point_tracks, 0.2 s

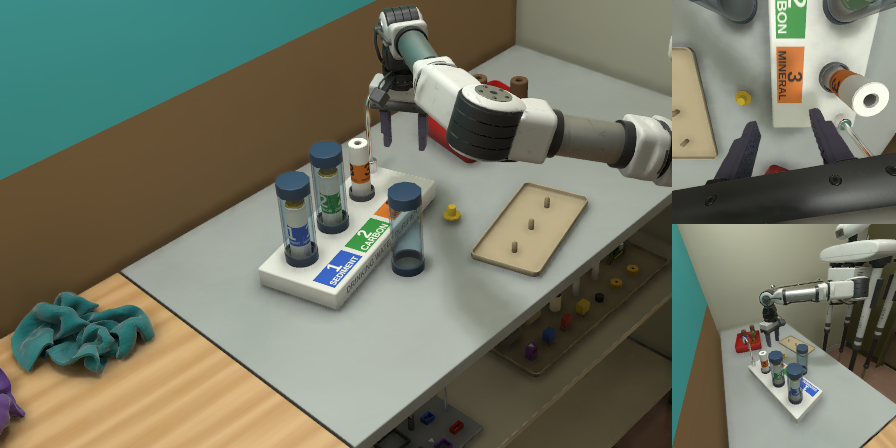R 124 -150 1769, 7 80 60, -95 -13 29, 54. Base. Camera 1949, -8 -80 -59
0: (402.0, 80.7, 1.697)
1: (424.0, 141.9, 1.758)
2: (384.4, 137.6, 1.779)
base: (0.000, 0.000, 0.000)

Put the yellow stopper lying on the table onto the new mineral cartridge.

0: (427.0, 98.8, 1.706)
1: (448.2, 159.4, 1.766)
2: (408.8, 154.5, 1.789)
